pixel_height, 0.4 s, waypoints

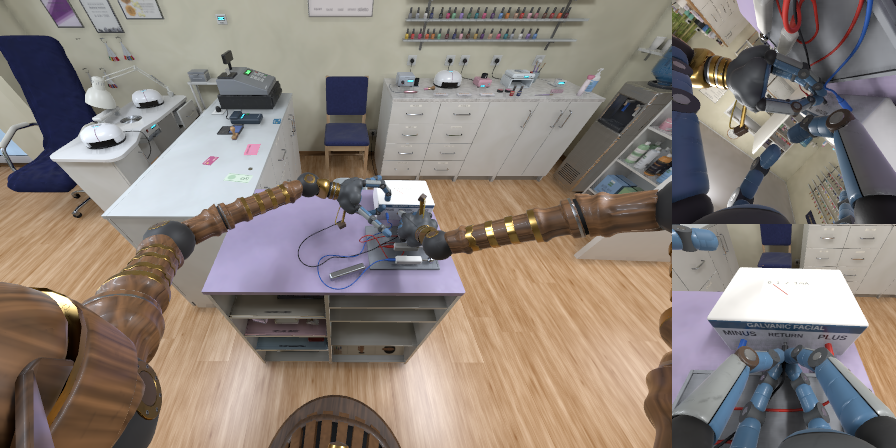R 272 654 645, -2 52 86, 72 61 -35, 4, tips 0 -11 178, 12 0 179, 0 13 180, -12 -1 181. L 180 552 625, 96 26 -3, -26 97 1, 20, tips 0 20 163, 146 0 157, 0 -20 163, -146 0 158. Base. Camera 700, 0 72 69, 100 0 0

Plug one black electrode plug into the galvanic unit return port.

R405218046500500500496t500509495i485499491m500483490r520501488 L386202148500500500501t500500500i500500500m500500500r500500500 B500500500
